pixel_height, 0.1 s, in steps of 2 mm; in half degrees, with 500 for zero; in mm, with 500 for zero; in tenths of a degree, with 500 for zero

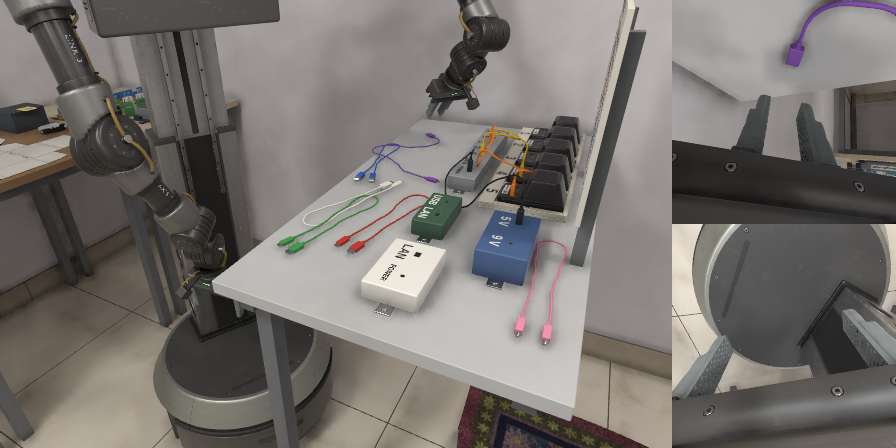R -333 733 911, -5 98 20, -94 -11 32, 110. L 276 359 1304, -23 78 59, -94 -1 -35, 28. Base. Camera 1239, -2 48 87, 100 4 0

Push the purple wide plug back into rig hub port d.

R218304253 L433121423503499500500 B500500500
